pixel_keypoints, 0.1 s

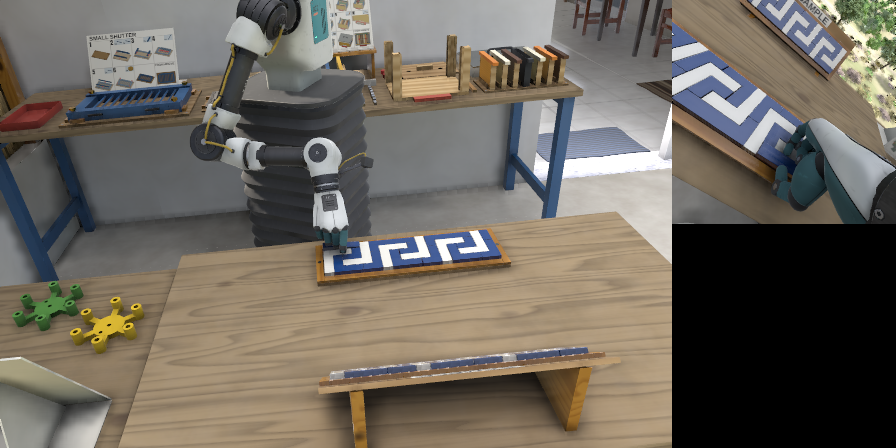R 13 54 1242, 11 80 59, 10 58 -81, 8, tips 17 30 107, 18 62 108, 7 45 63, -10 43 56, -22 41 51. Base. Camera 1536, -8 -85 -52

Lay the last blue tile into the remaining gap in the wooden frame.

R499471499504526501505539497t500496501i500503500m500500500r500499500l500500500 B500500500
